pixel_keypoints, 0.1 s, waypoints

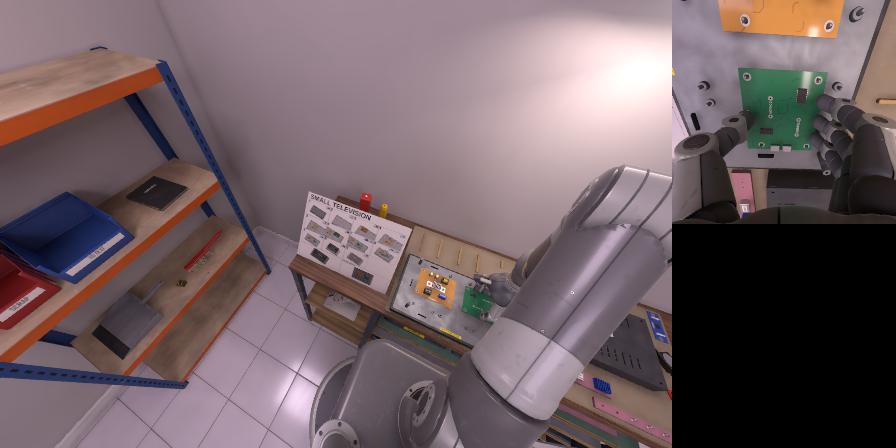R 549 291 825, 1 61 79, 45 -71 54, 79, tips 0 -52 176, 30 50 178, 0 50 178, -30 50 178. Base. Head 28 52. Camera 1742, 0 -62 -79

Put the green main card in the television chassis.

R666598499646638494648596505t500491500i500508500m500508500r500509500 E499500
